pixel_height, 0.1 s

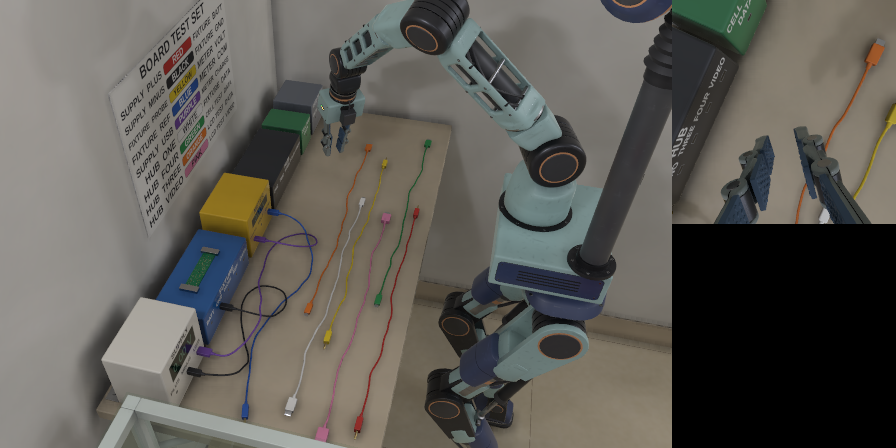R -5 963 1323, -11 97 22, 90 1 43, 25. Base. Camera 1074, 0 68 73, 100 0 0

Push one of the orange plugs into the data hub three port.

R344138104500524499500 B500500500
